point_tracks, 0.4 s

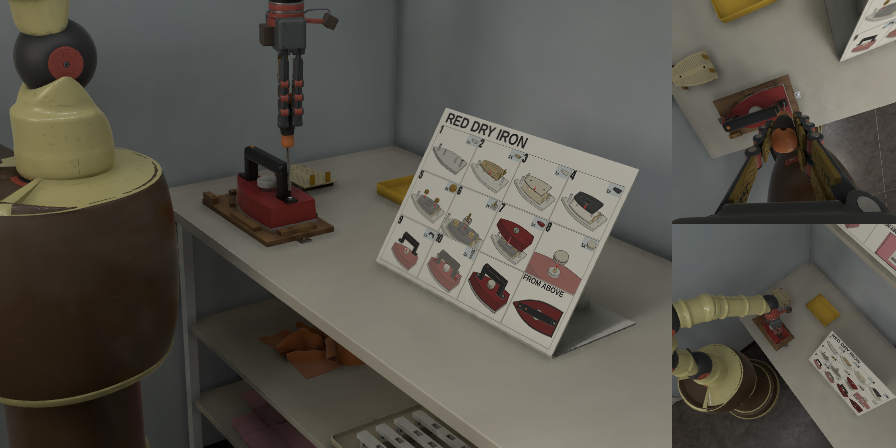R -90 -205 1767, -1 93 37, 29 35 -89, 31. Base. Camera 701, 1 -93 -37
0: (285.7, 46.8, 1.723)
1: (282.9, 108.4, 1.789)
2: (289.5, 115.3, 1.744)
base: (0.000, 0.000, 0.000)

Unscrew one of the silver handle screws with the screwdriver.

0: (285.2, 45.2, 1.722)
1: (283.6, 107.4, 1.785)
2: (288.9, 113.1, 1.748)
